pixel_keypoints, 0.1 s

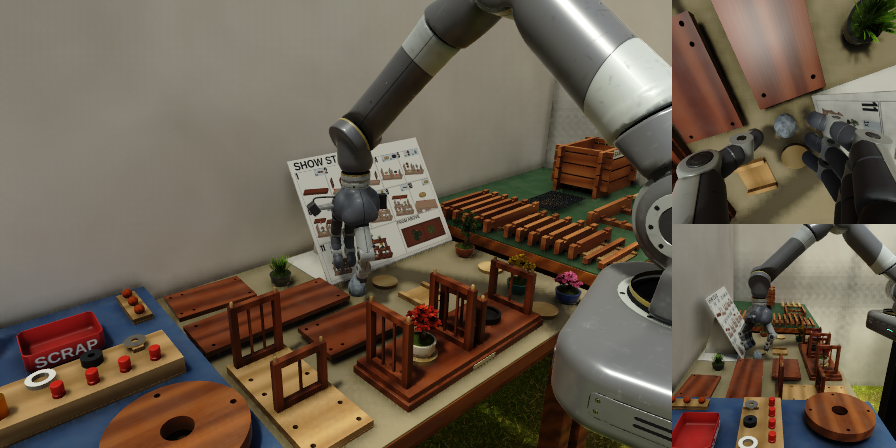R 45 86 1054, 3 94 35, -24 -33 91, 54, tips 0 -40 176, 30 38 178, 0 38 178, -30 38 178. Base. Camera 524, -3 -94 -35

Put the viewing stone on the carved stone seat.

R519495508525585505515562510t500500500i500500500m500501500r500500500
